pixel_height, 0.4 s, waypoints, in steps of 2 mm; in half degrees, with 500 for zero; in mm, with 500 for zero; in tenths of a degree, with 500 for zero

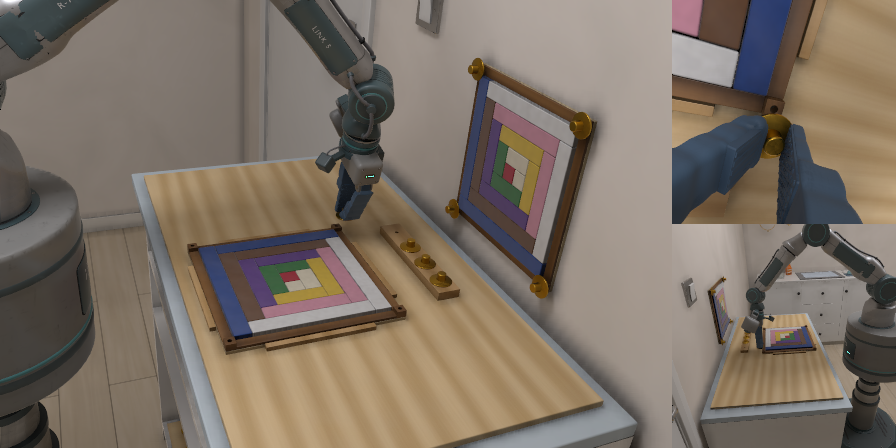R 55 580 1109, -10 97 24, -35 -26 90, 14. Base. Camera 1446, 3 49 87, 100 -6 0

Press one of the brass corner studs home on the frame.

R336209430500500500495 B500500500
